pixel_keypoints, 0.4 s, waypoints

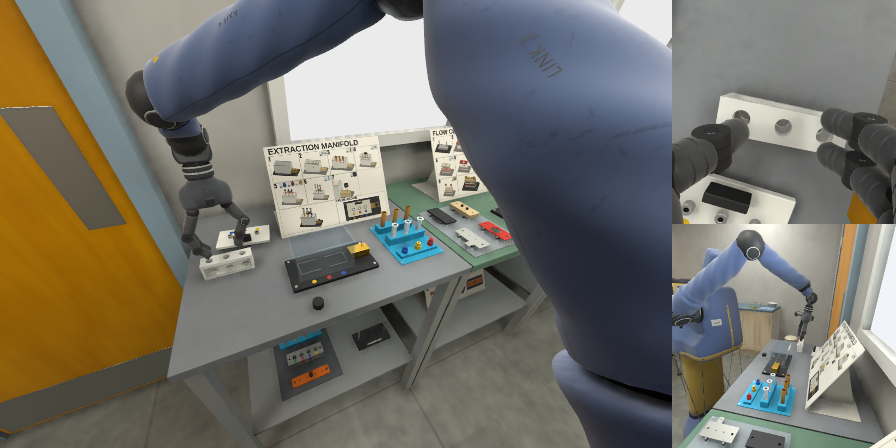R -299 52 595, 6 90 44, -86 27 -44, 54, tips 0 -39 177, 15 38 178, -15 38 178. Base. Head -1 34. Camera 1377, 0 -82 -57

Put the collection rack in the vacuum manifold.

R374480524404534525371549519t500500500i500500500m500500500 B500500500 E500500
